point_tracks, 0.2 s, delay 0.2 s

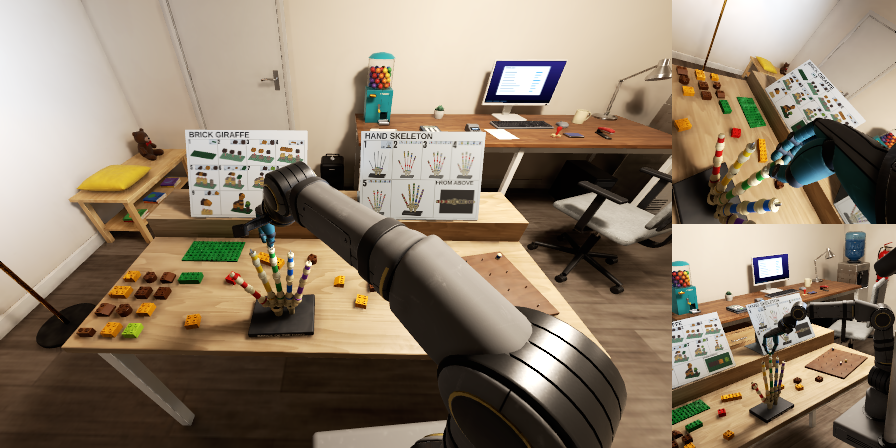R -143 33 549, -11 77 63, -46 -60 65, 4, tips 11 30 105, 20 46 105, 5 49 106. Base. Camera 1415, 0 -79 -62
0: (263.8, 190.6, 0.474)
1: (269.0, 242.5, 0.542)
2: (265.7, 235.1, 0.557)
3: (0.011, 0.030, 0.105)
4: (0.020, 0.046, 0.105)
5: (0.005, 0.049, 0.106)
base: (0.000, 0.000, 0.000)

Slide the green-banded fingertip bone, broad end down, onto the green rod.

0: (264.9, 194.6, 0.479)
1: (269.6, 244.8, 0.548)
2: (266.8, 238.7, 0.561)
3: (0.012, 0.036, 0.104)
4: (0.019, 0.043, 0.104)
5: (0.005, 0.045, 0.104)
